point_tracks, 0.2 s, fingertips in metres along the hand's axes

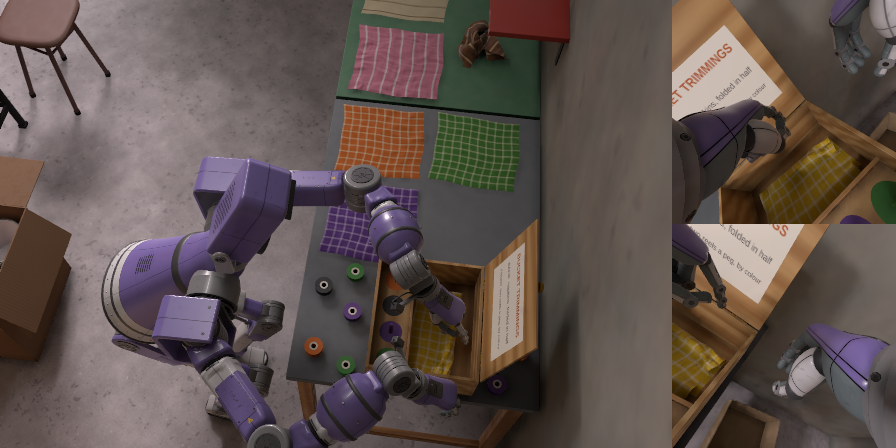R 225 397 1641, 1 49 87, 99 11 -8, 22, tips 15 29 125, 21 65 126, 4 66 125, -13 66 122. L 254 245 1737, 1 49 87, -92 -34 20, 0, tips 32 -78 94, 29 -110 122, 5 -40 64, -10 -37 59. Base. Camera 2583, -1 -49 -87
0: (440.9, 382.7, 1.537)
1: (425.7, 397.6, 1.643)
2: (444.1, 399.9, 1.640)
3 thumb: (0.015, 0.029, 0.125)
4 index: (0.021, 0.065, 0.126)
5 middle: (0.004, 0.066, 0.125)
6 ring: (-0.013, 0.066, 0.122)
10: (447.7, 305.5, 1.633)
11: (437.4, 323.9, 1.739)
12: (445.3, 326.9, 1.735)
13 thumb: (0.032, -0.078, 0.094)
14 index: (0.029, -0.110, 0.122)
15 middle: (0.005, -0.040, 0.064)
16 ring: (-0.010, -0.037, 0.059)
base: (0.000, 0.000, 0.000)

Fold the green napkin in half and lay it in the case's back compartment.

0: (442.5, 381.2, 1.540)
1: (427.2, 396.1, 1.646)
2: (445.7, 398.5, 1.643)
3 thumb: (0.015, 0.028, 0.125)
10: (448.5, 305.3, 1.630)
11: (438.0, 323.9, 1.736)
12: (446.3, 325.8, 1.734)
16 ring: (-0.009, -0.037, 0.059)
